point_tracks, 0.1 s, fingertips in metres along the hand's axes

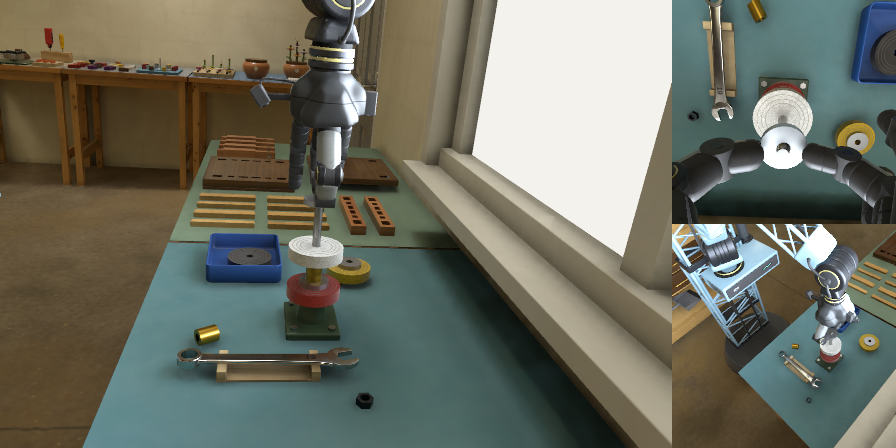R -22 -38 790, -9 93 35, -12 -36 93, 32, tips 0 -29 158, 30 94 176, 0 26 161, -30 101 175. Camera 441, 8 -94 -34
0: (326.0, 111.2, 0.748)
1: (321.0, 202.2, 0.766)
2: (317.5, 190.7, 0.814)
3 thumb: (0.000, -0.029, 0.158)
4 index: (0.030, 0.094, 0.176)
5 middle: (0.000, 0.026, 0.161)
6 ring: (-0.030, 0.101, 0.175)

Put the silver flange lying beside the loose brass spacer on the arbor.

0: (325.8, 122.6, 0.753)
1: (319.8, 210.8, 0.778)
2: (317.3, 202.1, 0.812)
3 thumb: (0.000, -0.020, 0.154)
5 middle: (0.000, 0.012, 0.155)
6 ring: (-0.030, 0.107, 0.170)
